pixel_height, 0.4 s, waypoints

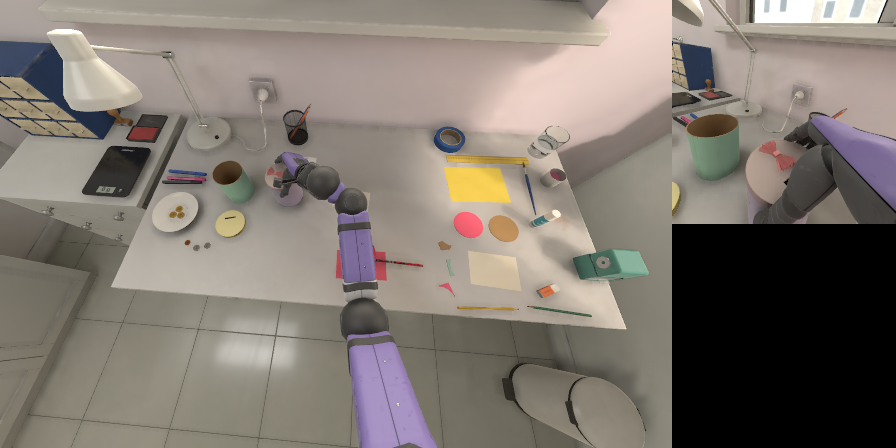R -169 573 404, -54 84 6, -16 -17 97, 92, tips 15 -9 122, 21 100 120, 3 95 123, -12 93 120, -28 92 103. Base. Camera 694, 0 92 40, 100 0 0

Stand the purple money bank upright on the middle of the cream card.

R279174133500500500486t500518503i499491502m501491500r500500500l500500500 B500500500
